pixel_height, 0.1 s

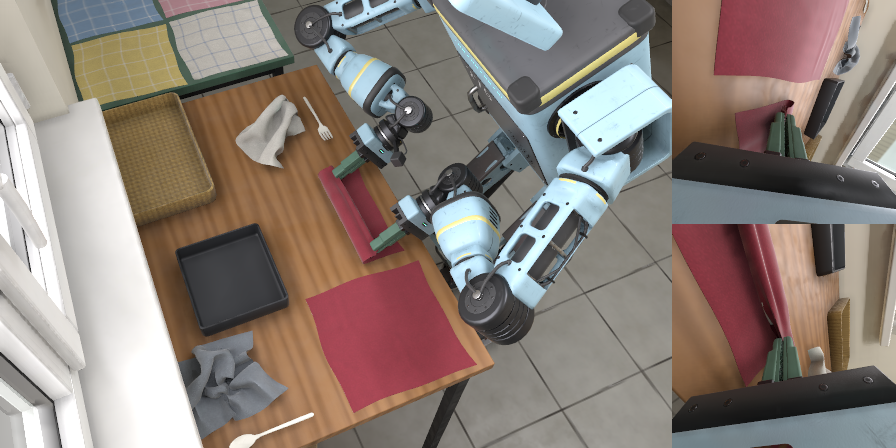R 11 1121 907, -77 56 -32, -52 -83 -20, 2. L 90 1123 715, -77 55 -32, -51 -83 -21, 2. Base. Camera 1148, 0 83 56, 100 0 0

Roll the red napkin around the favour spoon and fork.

R341172025501500499501 L379244023500499499501 B500500500
